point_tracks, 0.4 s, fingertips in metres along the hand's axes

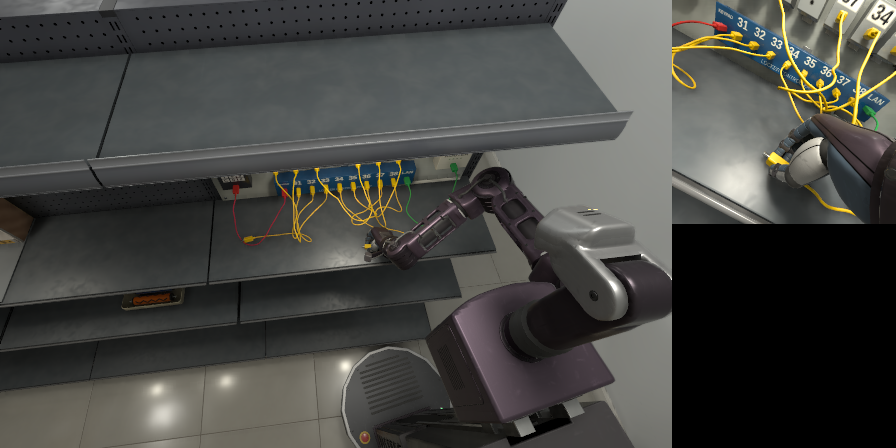R 104 67 1034, -26 44 86, -7 -90 44, 9, tips 14 28 105, 18 50 106, 3 48 105, -11 43 102, -23 43 92. Base. Camera 2001, -1 -50 -87
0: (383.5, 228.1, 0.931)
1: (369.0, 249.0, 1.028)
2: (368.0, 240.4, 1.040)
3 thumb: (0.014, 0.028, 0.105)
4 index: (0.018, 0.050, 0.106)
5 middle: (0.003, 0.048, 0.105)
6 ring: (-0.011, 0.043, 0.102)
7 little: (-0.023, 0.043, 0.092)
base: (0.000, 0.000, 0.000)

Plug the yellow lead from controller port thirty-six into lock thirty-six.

0: (401.9, 228.4, 0.924)
1: (377.1, 253.3, 0.996)
2: (376.1, 247.7, 1.009)
3 thumb: (0.015, 0.046, 0.099)
4 index: (0.017, 0.040, 0.102)
5 middle: (0.003, 0.042, 0.103)
6 ring: (-0.010, 0.041, 0.101)
